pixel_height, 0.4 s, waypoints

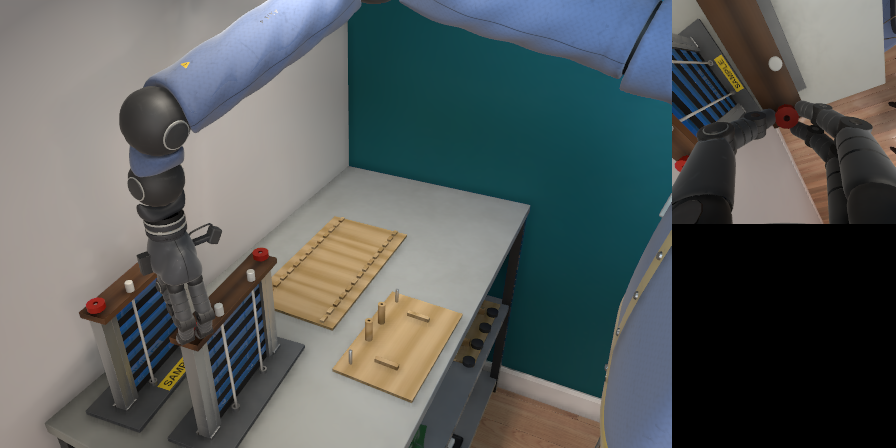R -259 632 737, 0 100 0, 60 0 -80, 20, tips 0 -21 177, 15 23 178, -15 19 178. Base. Camera 907, -1 52 86, 100 2 0

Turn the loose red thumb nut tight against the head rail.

R187322276500589500485t500508497i500495499m500495498 B500500500
